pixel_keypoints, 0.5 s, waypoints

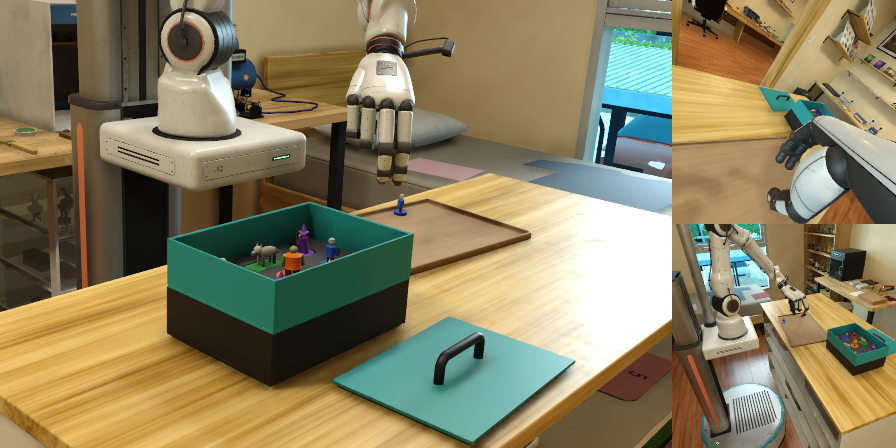R 90 -91 1411, -7 97 22, -3 22 -97, 43, tips 21 35 176, 34 99 178, 8 99 178, -14 57 94, -30 56 84. Base. Camera 1314, 6 -95 -31

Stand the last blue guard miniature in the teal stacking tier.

R570321598561412597569423602t500500500r500500500l500500500 B500500500
